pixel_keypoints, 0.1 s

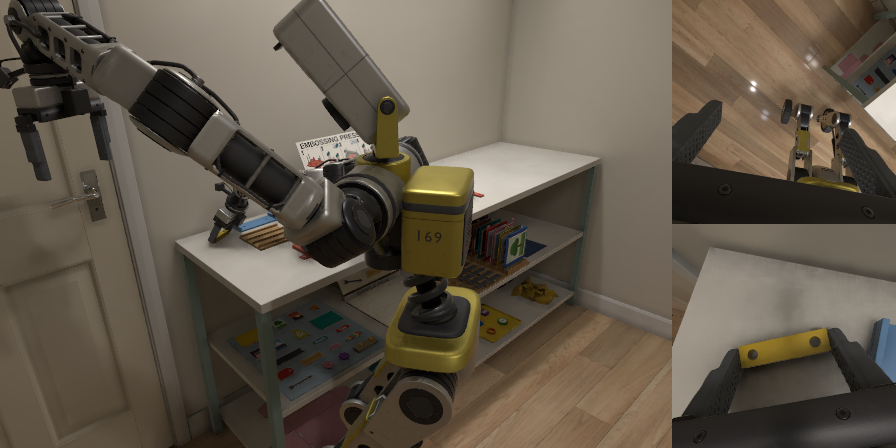R -376 31 1561, -49 69 53, 39 -37 84, 79. L -415 -99 766, 5 92 38, 35 -37 86, 110. Base. Camera 622, -5 -92 -38

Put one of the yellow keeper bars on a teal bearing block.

R398472499376519502392503496 L221291500 B500500500
